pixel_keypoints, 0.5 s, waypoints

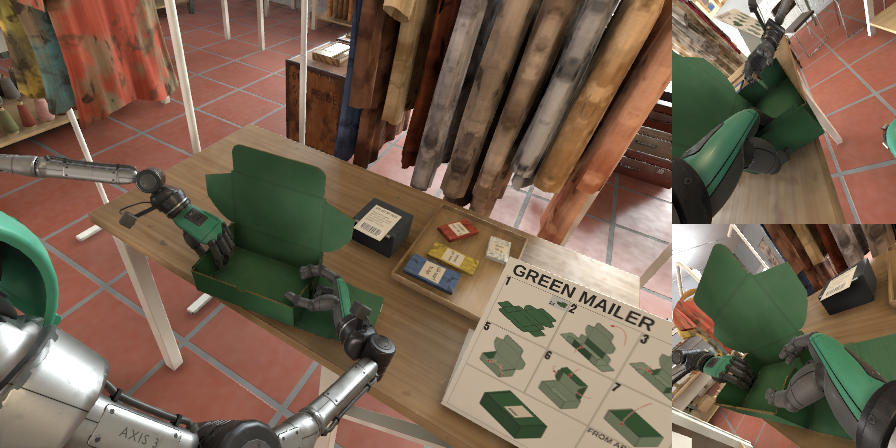R -75 127 811, -93 -15 35, 36 -63 69, 51, tips 20 14 124, 23 82 125, 8 79 125, -9 40 65, -21 39 58. L -286 88 902, 4 77 63, -94 -19 29, 3, tips 16 -45 121, 21 -63 124, 4 -63 124, -12 -64 121, -27 -65 109. Base. Camera 714, 7 -75 -66

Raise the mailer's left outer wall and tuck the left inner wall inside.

R516610505454613502470572507t495498500i500500500m498503501r500500500l500500500 L358493503373554498380555498t503478489i500514495m500507496r501505498l500501500 B500500500
